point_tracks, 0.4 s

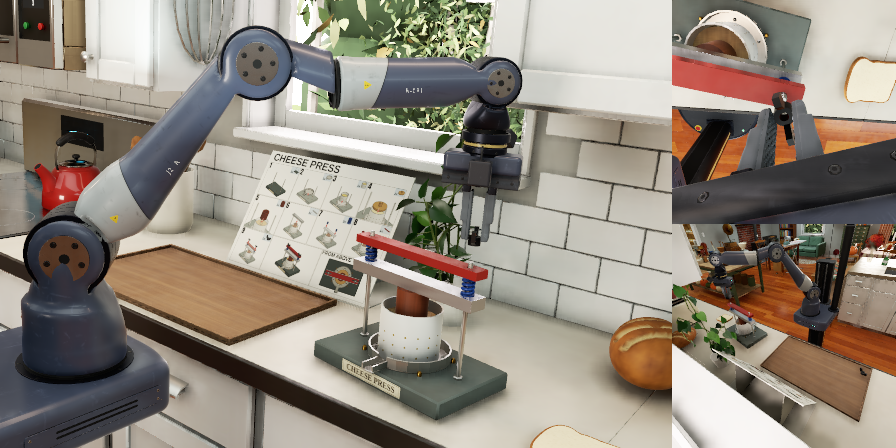R 210 12 1106, -6 97 24, 95 13 -27, 18. Base. Camera 539, 7 -97 -24
0: (483.2, 151.9, 1.077)
1: (461.9, 229.3, 1.111)
2: (487.1, 232.6, 1.101)
base: (0.000, 0.000, 0.000)

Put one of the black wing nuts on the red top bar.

0: (480.2, 166.2, 1.082)
1: (464.9, 243.6, 1.113)
2: (478.4, 245.4, 1.107)
